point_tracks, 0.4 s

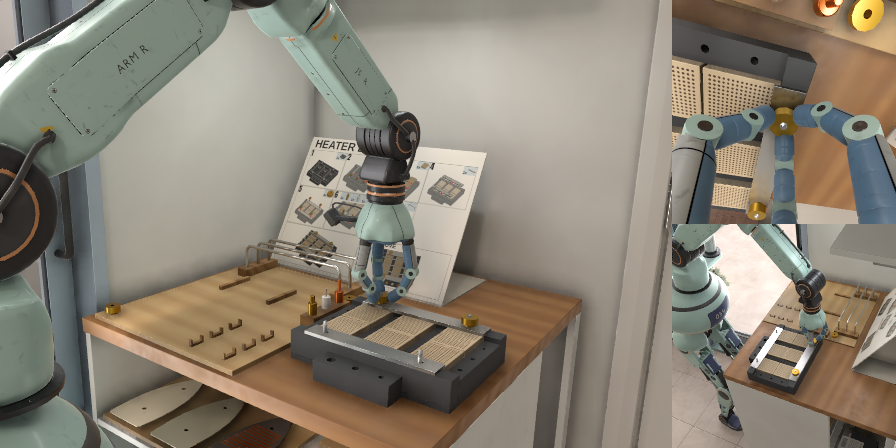R 74 109 992, -2 97 23, 79 -13 60, 18, tips 0 -17 146, 15 8 146, -14 9 146. Base. Camera 405, 2 -97 -24
0: (384.0, 218.2, 0.964)
1: (372.4, 293.5, 0.980)
2: (390.2, 288.9, 1.003)
3: (0.000, -0.017, 0.146)
4: (0.015, 0.008, 0.146)
5: (-0.014, 0.009, 0.146)
base: (0.000, 0.000, 0.000)

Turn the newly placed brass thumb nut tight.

0: (384.4, 217.6, 0.964)
1: (374.3, 289.7, 0.995)
2: (388.8, 291.1, 0.990)
3: (0.000, -0.002, 0.138)
4: (-0.003, -0.002, 0.135)
5: (0.002, -0.004, 0.135)
